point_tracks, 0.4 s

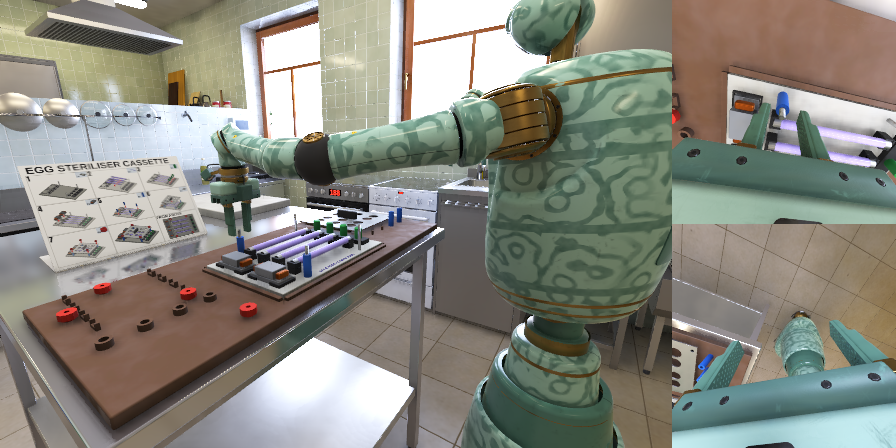R 484 -227 1226, 3 97 25, 100 -2 -2, 110. L -240 12 829, 2 96 26, 60 -22 77, 35. Base. Camera 323, -3 -97 -26
0: (468.7, 127.7, 1.196)
1: (448.5, 162.0, 1.228)
2: (484.0, 161.1, 1.225)
10: (233.9, 179.9, 0.798)
11: (247.6, 225.4, 0.850)
12: (229.5, 230.5, 0.808)
base: (0.000, 0.000, 0.000)

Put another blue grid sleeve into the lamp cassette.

0: (468.7, 127.8, 1.196)
1: (448.6, 162.1, 1.228)
2: (484.1, 161.1, 1.225)
10: (258.8, 160.2, 0.823)
11: (270.7, 205.5, 0.876)
12: (254.3, 209.5, 0.834)
